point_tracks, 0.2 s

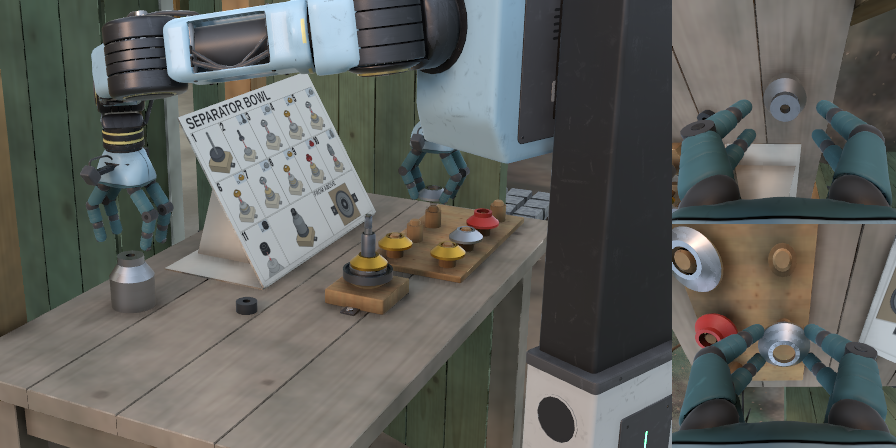R 176 -58 1893, 0 94 33, -89 -15 43, 40, tips 19 -28 130, 19 28 130, -19 29 131, -19 -29 131. L -309 14 1572, 1 94 33, -89 -15 44, 66, tips 19 41 131, 19 -41 131, -19 -41 131, -19 41 131. Base. Camera 640, 0 -94 -33
0: (434.3, 126.5, 1.853)
1: (447.6, 193.2, 1.880)
2: (417.0, 188.6, 1.905)
3: (0.019, -0.028, 0.130)
4: (0.019, 0.028, 0.130)
5: (-0.019, 0.029, 0.131)
6: (-0.019, -0.029, 0.131)
10: (123.8, 155.7, 1.533)
11: (107.0, 228.2, 1.591)
12: (153.0, 236.9, 1.553)
13: (0.019, 0.041, 0.131)
14: (0.019, -0.041, 0.131)
15: (-0.019, -0.041, 0.131)
16: (-0.019, 0.041, 0.131)
base: (0.000, 0.000, 0.000)

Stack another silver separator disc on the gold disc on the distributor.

0: (430.2, 104.2, 1.812)
1: (440.1, 172.2, 1.842)
2: (416.9, 169.0, 1.861)
3: (0.018, -0.021, 0.129)
4: (0.019, 0.019, 0.128)
5: (-0.019, 0.018, 0.129)
6: (-0.019, -0.017, 0.129)
10: (123.8, 155.6, 1.532)
11: (106.9, 228.2, 1.591)
12: (153.2, 236.9, 1.553)
13: (0.019, 0.042, 0.131)
